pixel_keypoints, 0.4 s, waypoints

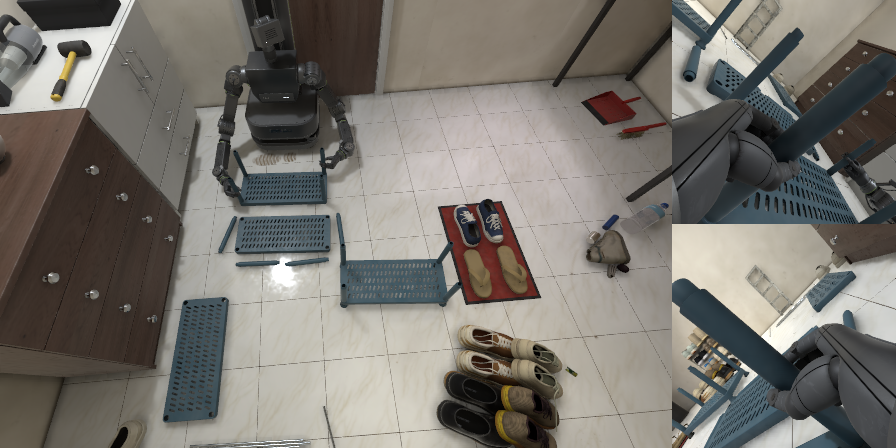R -550 -181 1753, 95 26 -18, -31 83 -45, 9, tips 12 27 103, 18 50 104, 4 46 104, -9 37 47, -18 35 43. L -88 -362 1839, -100 9 -1, -9 -87 49, 2, tips 13 -31 103, 19 -48 104, 5 -44 104, -8 -37 47, -18 -35 42. Base. Camera 1559, -3 -49 -87

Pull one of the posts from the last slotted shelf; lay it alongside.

R384443500406444505399458495t500479501i501522501m501527500r501498505l501499505 L504405500484406499484409502t502469484i497519491m499515490r500500500l500500500 B500500500
